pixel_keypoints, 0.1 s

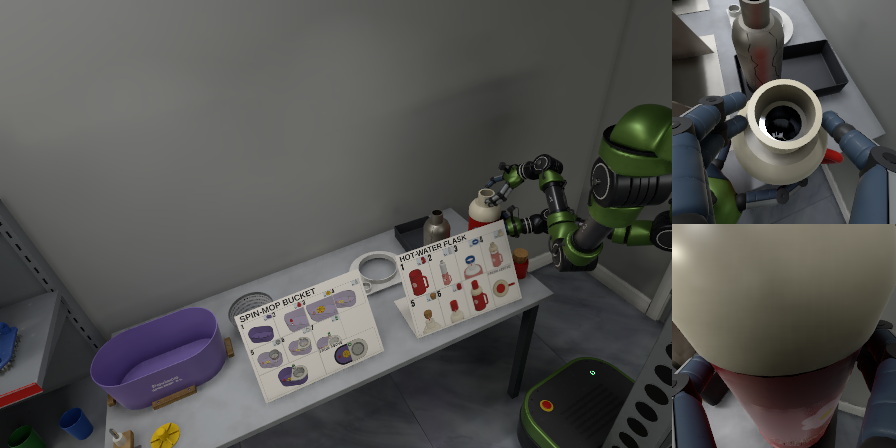R 594 -9 1647, -63 -16 76, 72 -50 49, 108, tips 0 -62 146, 12 63 147, -12 63 147. L 578 -108 1579, -67 58 47, 3 -60 80, 66, tips 0 42 146, 12 -41 147, -12 -41 147. Base. Camera 1205, -14 -79 -60

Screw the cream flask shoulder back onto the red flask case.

R676502500639505502655484498t500538500i500468501m500467501 L677427500647448497651465503t500493500i500508500m500508500 B500500500
